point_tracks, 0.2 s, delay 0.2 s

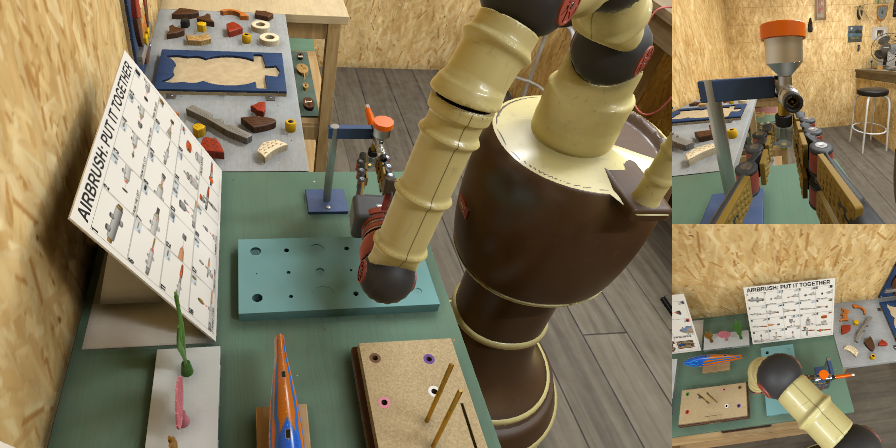R 66 -113 998, -3 -68 73, 99 6 10, 20. Base. Camera 713, 10 -73 -68
0: (376.7, 204.7, 0.910)
1: (360.2, 161.2, 0.996)
2: (381.8, 162.7, 1.000)
base: (0.000, 0.000, 0.000)

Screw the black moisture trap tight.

0: (422.3, 195.1, 0.937)
1: (368.2, 163.0, 0.989)
2: (382.4, 156.9, 1.008)
